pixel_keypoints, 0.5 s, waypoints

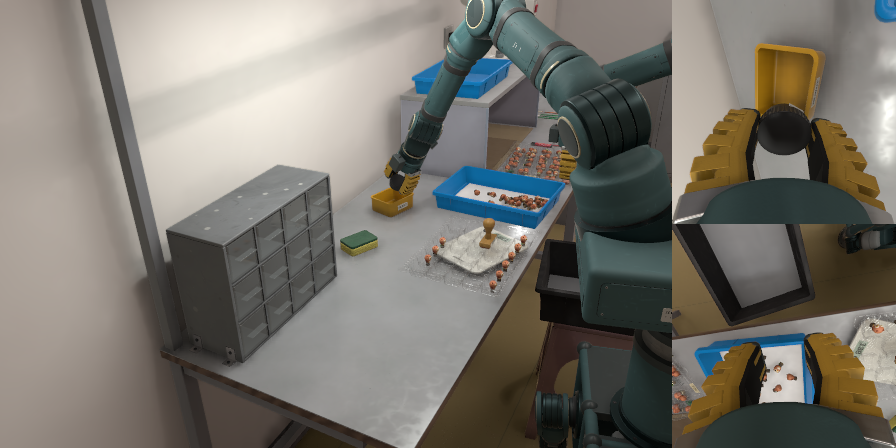R 567 -130 1451, 7 89 45, -53 42 -74, 37. L 167 -115 1606, -26 61 75, 55 73 -40, 42. Camera 741, -7 -89 -45

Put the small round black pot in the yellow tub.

R738347500735414498730424502 L570386534559440535547420530
